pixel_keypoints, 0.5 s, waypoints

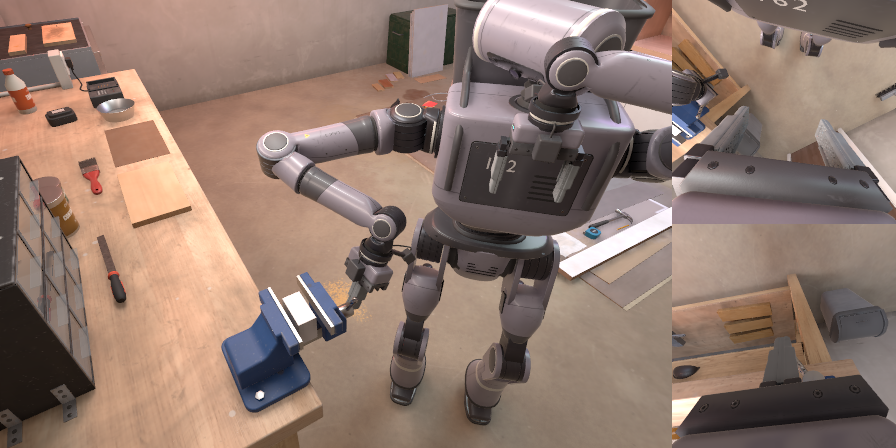R 39 174 902, -30 84 46, 52 55 -66, 0. L 326 -62 702, 1 76 65, 97 16 -20, 94. Camera 729, -1 -76 -65

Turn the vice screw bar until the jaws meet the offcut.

R564572387538637395544648393 L711349500724452500654438500
